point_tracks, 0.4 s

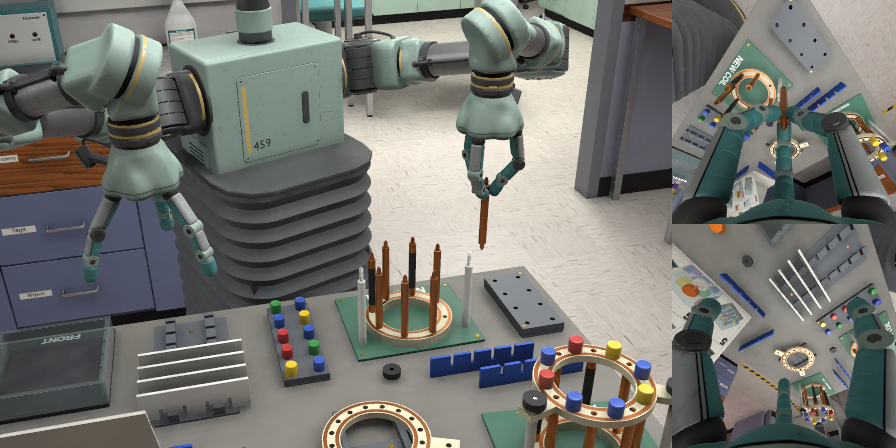R -226 35 934, 3 88 47, 85 -27 46, 142, tips 0 -82 147, 71 41 147, -71 41 147. L 227 -55 1124, 4 89 46, 100 -1 -7, 6, tips 0 11 145, 10 -6 145, -9 -5 146. Base. Camera 730, -3 -88 -47
0: (139.7, 162.7, 0.878)
1: (90.4, 270.3, 0.897)
2: (214.2, 232.7, 0.971)
3: (0.000, -0.082, 0.147)
4: (0.071, 0.041, 0.147)
5: (-0.071, 0.041, 0.147)
10: (489.3, 110.6, 1.068)
11: (493.7, 186.3, 1.123)
12: (476.3, 186.6, 1.125)
13: (0.000, 0.011, 0.145)
14: (0.010, -0.006, 0.145)
15: (-0.009, -0.005, 0.146)
base: (0.000, 0.000, 0.000)

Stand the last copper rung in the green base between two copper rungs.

0: (139.5, 162.7, 0.878)
1: (90.1, 270.4, 0.897)
2: (214.0, 232.7, 0.971)
10: (457.6, 129.8, 1.072)
11: (460.6, 203.5, 1.130)
12: (448.1, 205.2, 1.126)
13: (0.000, -0.004, 0.138)
14: (-0.008, 0.005, 0.133)
15: (0.009, 0.006, 0.133)
